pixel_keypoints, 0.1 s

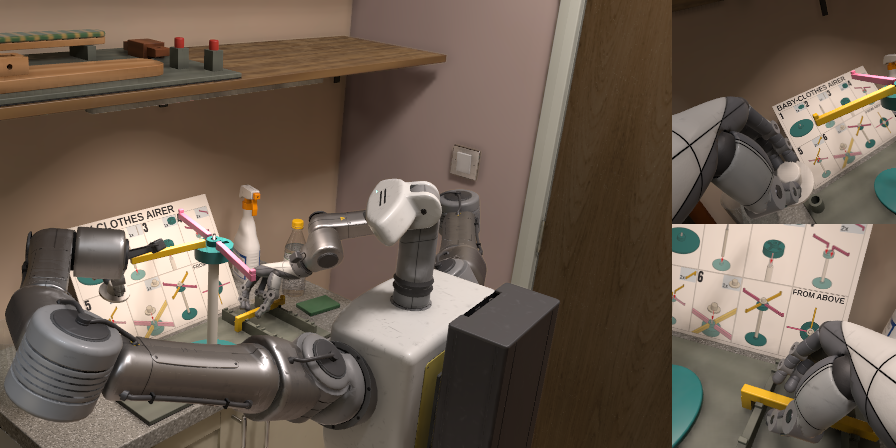R -201 202 1832, -43 90 -1, -74 -35 57, 28, tips 15 28 134, 25 72 136, 7 72 135, -11 44 71. L -397 105 1369, 1 66 75, 54 63 -56, 20, tips 15 -31 133, 25 -66 135, 7 -67 135, -11 -46 60. Base. Camera 922, 8 -93 -36

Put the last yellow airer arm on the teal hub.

R437561501422634502410623500t500503500i500497500m500498500r500500499 L264521500282592503278578497t494481494i498511497m499507498r500500500 B500500500
